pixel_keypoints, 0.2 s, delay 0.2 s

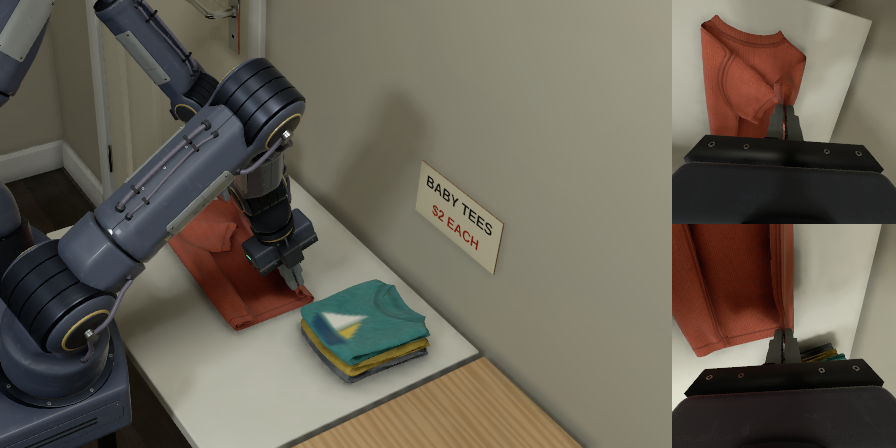R -70 93 1712, 21 66 72, 81 -53 25, 3. L -194 -58 1832, 14 65 75, 80 -52 30, 3. Base. Camera 1152, 6 -80 -60

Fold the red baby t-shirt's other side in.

R426525496443598497456583497 L357401495380463497372472497 B500500500
